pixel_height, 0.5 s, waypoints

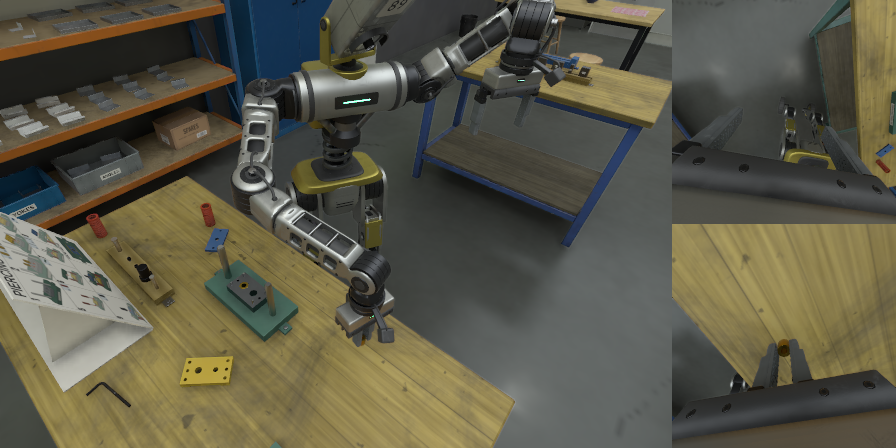R 66 715 433, 0 100 0, -83 0 -56, 16. L 363 387 763, 0 100 0, -95 0 -33, 110. Base. Camera 776, 1 67 74, 100 -1 0

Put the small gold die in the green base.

R335294116500501500484 L496123390 B499500500
